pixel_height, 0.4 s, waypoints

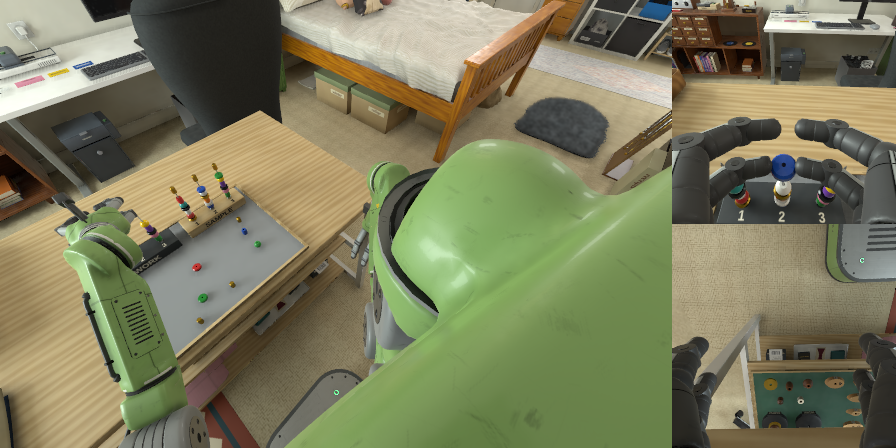R 115 674 428, 0 100 0, -68 0 -73, 126, tips 18 -74 147, 18 74 147, -18 74 147, -18 -74 147. L -530 476 368, -67 41 62, 68 0 73, 9, tips 18 15 130, 18 -10 128, -18 -17 131, -18 17 130. Base. Camera 669, 0 81 59, 100 0 0

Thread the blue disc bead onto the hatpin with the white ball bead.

R374242000 L097217188500500500501i500499500m500505498r500495498 B500500500
